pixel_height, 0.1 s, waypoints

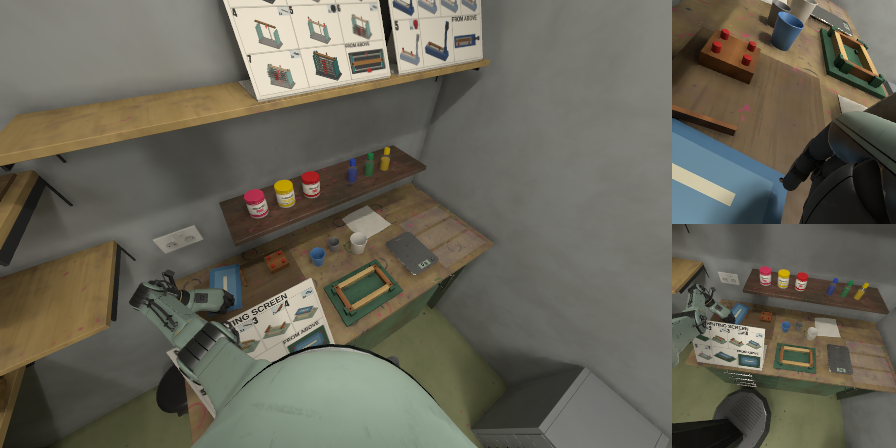R -458 859 366, -10 99 10, 97 8 24, 46, tips 19 11 149, 20 101 150, 8 52 90, -13 48 80. Base. Head -2 47. Camera 918, 0 73 68, 100 0 0

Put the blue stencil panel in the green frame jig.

R219300061505499503509t501492500i500507500m500500500r500500500 B501500500
